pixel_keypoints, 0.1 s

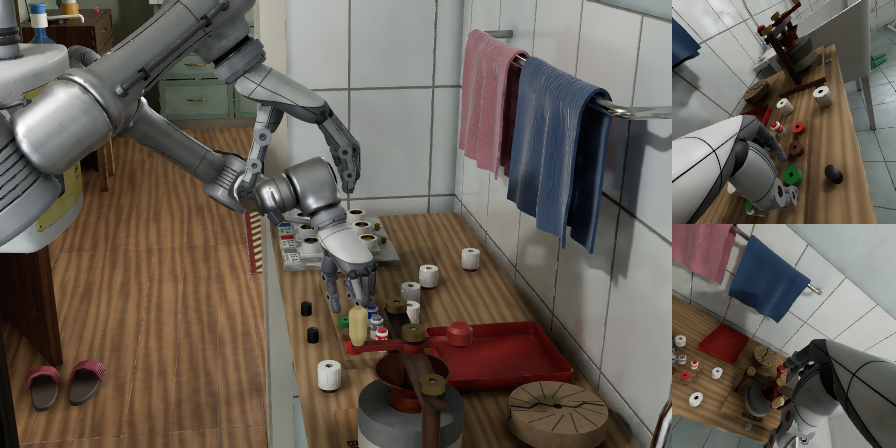R -47 -58 1082, 0 94 35, 100 2 -4, 104, tips 9 -10 133, 25 112 135, 7 113 135, -11 113 131. L 18 151 1498, 0 94 35, -66 -26 70, 23, tips 14 -23 134, 16 -78 135, 7 -47 80, -11 -43 71. Base. Camera 1492, 0 -94 -35

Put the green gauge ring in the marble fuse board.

R460287500 L509539502502630501517641504t501496500i500505500m500500500r500500499 B500500500
